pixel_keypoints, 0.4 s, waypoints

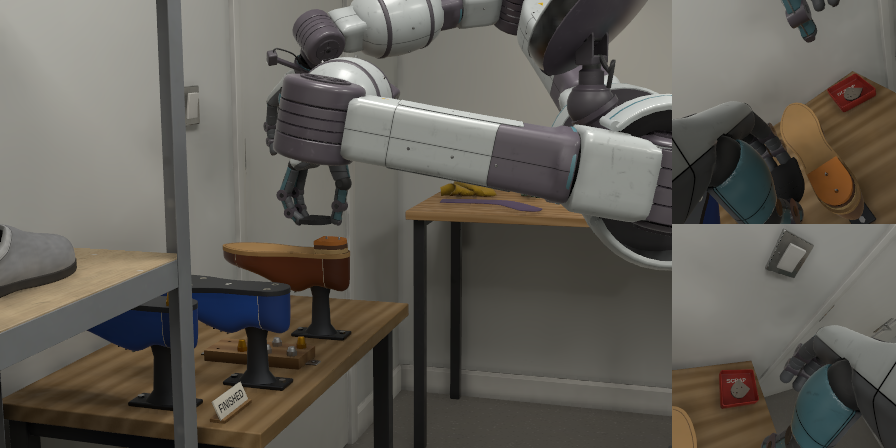R -101 -156 2165, 1 99 17, -44 -15 89, 70, tips 21 12 153, 30 103 154, 6 103 154. L -33 -18 1981, 2 98 17, 92 4 -38, 48, tips 21 -23 153, 31 -91 155, 7 -92 154. Base. Camera 567, -1 -99 -17

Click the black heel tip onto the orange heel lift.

R449297500460388499440383501t500500500i500500500m500500500 L494403525508496527482495522t506446479i498536488m499521493 B500500500
